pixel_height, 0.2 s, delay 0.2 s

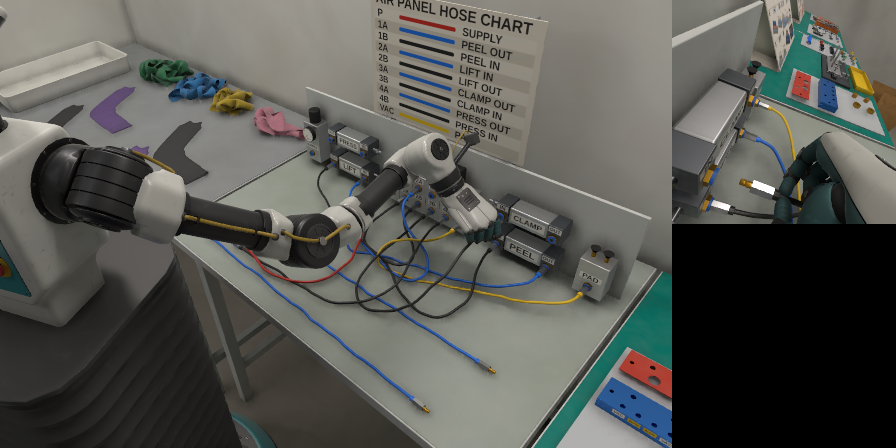R 256 746 851, 21 97 15, 60 0 -80, 0, tips 17 36 106, 19 52 108, 7 45 62, -10 43 55, -22 42 51. Base. Camera 854, -5 63 78, 100 7 0

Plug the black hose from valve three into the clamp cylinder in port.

R484233107500497500500t503520488i504482487m500501499r500500500l500500499 B500500500
